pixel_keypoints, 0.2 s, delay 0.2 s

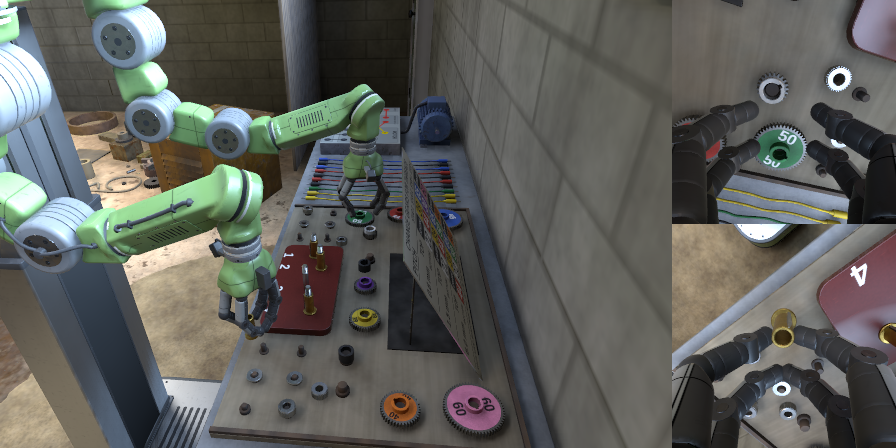R -140 172 808, 4 85 53, 65 -42 63, 12, tips 18 -14 146, 18 14 146, -18 3 146, -18 -7 146. L 67 -41 1137, 3 85 53, -99 11 -11, 41, tips 18 29 146, 18 -28 147, -18 -28 147, -18 28 147. Base. Camera 656, -4 -85 -53

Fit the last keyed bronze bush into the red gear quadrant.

R439504550442590550448581543t500514494i500480491m500477487r500522488 L526407500512476500539472501t500501500i500500500m500500500r500500500 B500500500
